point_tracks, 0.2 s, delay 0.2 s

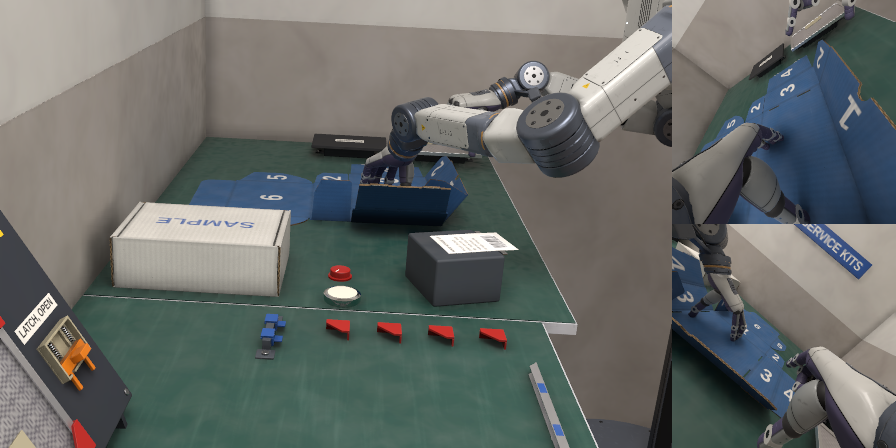R 249 -181 1845, -44 86 23, -88 -38 -29, 71, tips 15 -12 123, 16 104 124, 6 44 75, -10 40 70, -22 39 61. L 112 -40 1663, -6 94 34, 33 34 -88, 96, tips 15 12 122, 21 -106 124, 4 -111 124, -13 -107 122, -28 -104 102. Camera 520, 5 -94 -33
0: (475.5, 90.5, 1.817)
1: (466.5, 148.4, 1.858)
2: (431.3, 131.5, 1.832)
3: (0.015, -0.012, 0.123)
4: (0.016, 0.104, 0.124)
5: (0.006, 0.044, 0.075)
6: (-0.010, 0.040, 0.070)
7: (-0.022, 0.039, 0.061)
10: (397.0, 143.8, 1.622)
11: (403.6, 212.7, 1.613)
12: (380.6, 193.6, 1.714)
13: (0.015, 0.012, 0.122)
14: (0.021, -0.106, 0.124)
15: (0.004, -0.111, 0.124)
16: (-0.013, -0.107, 0.122)
17: (-0.028, -0.104, 0.102)

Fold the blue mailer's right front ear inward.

0: (474.7, 92.6, 1.819)
1: (460.9, 148.0, 1.856)
2: (435.7, 136.1, 1.838)
3: (0.015, 0.008, 0.119)
4: (0.016, 0.087, 0.120)
5: (0.007, 0.044, 0.075)
6: (-0.010, 0.040, 0.066)
7: (-0.021, 0.039, 0.060)
10: (396.0, 147.6, 1.626)
11: (403.8, 216.0, 1.613)
12: (380.5, 198.3, 1.716)
13: (0.016, 0.009, 0.124)
15: (0.003, -0.110, 0.126)
17: (-0.028, -0.104, 0.103)
